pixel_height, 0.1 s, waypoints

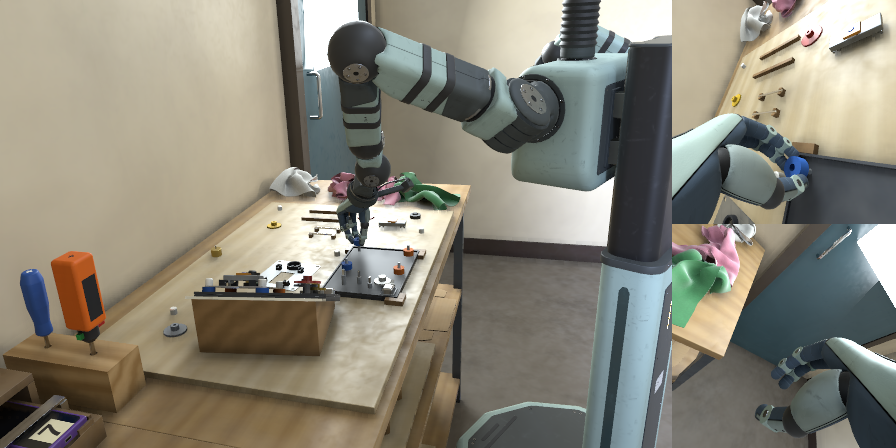R 491 325 1656, 0 100 0, -74 0 68, 27, tips 12 19 104, 20 60 106, 5 59 106, -8 34 55. L 20 478 1188, 4 100 -2, 53 -4 -85, 14, tips 12 -26 104, 19 -53 105, 5 -51 105, -8 -37 47. Base. Camera 527, -2 35 94, 100 6 0

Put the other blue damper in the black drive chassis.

R515118202500499500499t500500500i501500500m500500500r500500500 L357238050500500501486t501490497i499505498m500505498r500500500 B500500500
